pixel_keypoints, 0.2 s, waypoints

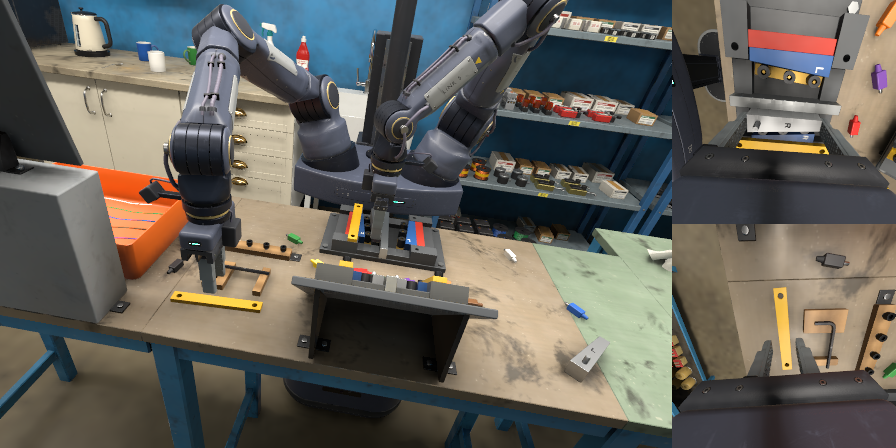R -202 89 633, -10 85 52, 7 -52 85, 33. L 92 -8 851, -10 84 53, -13 51 -85, 100. Base. Camera 487, 10 -85 -52

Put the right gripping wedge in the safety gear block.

R373486499373594500383563500 L548425506538518510540480500 B500501500
